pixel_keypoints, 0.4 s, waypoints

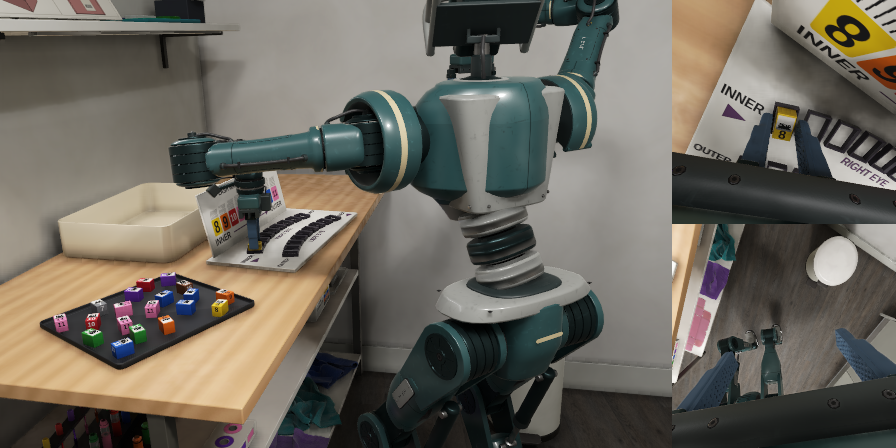R 356 -326 1625, 4 96 29, 89 -17 43, 110. L -191 41 1446, 4 96 29, -1 -29 96, 27. Base. Camera 1314, -4 -96 -29

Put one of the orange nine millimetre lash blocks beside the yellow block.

L414447499420517496417524501
